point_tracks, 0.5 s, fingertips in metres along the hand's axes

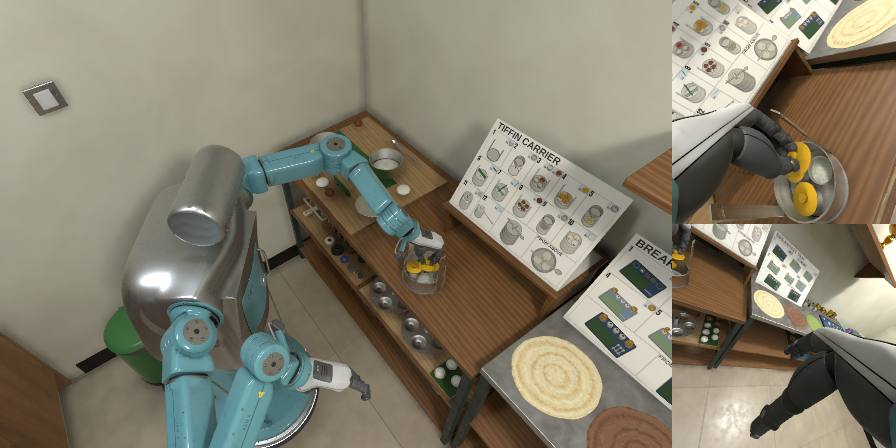R -1 342 892, 9 65 75, 99 -2 -10, 96, tips 15 -12 123, 21 106 124, 4 106 125. L 274 108 1286, 9 65 76, -99 16 -2, 7, tips 15 -33 126, 24 -55 126, 7 -55 126. Base. Camera 1947, -9 -65 -75
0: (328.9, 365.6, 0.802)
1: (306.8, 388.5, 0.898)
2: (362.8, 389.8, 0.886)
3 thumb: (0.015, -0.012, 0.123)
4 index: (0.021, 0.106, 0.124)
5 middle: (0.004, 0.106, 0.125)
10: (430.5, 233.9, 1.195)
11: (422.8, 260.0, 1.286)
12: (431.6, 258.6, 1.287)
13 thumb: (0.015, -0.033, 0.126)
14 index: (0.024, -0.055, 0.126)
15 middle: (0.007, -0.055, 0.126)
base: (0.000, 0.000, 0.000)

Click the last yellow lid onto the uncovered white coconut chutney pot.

0: (328.9, 365.8, 0.802)
1: (306.8, 388.6, 0.898)
2: (362.8, 390.0, 0.886)
10: (428.4, 249.9, 1.251)
11: (422.3, 273.7, 1.342)
12: (428.7, 272.6, 1.342)
13 thumb: (0.016, -0.048, 0.121)
14 index: (0.023, -0.049, 0.124)
15 middle: (0.006, -0.049, 0.123)
